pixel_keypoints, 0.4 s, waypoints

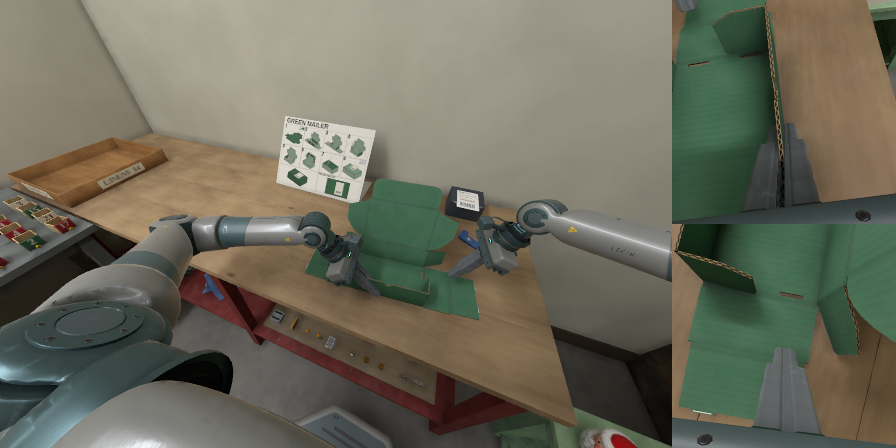R 346 144 656, -35 62 70, 25 -66 71, 0. L 112 188 639, 63 68 38, -30 66 -69, 3. Base. Head 26 43. Camera 596, 0 -73 -68

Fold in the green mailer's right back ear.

R639497634610536611608529609 L513563516536603518538597509 B500500500
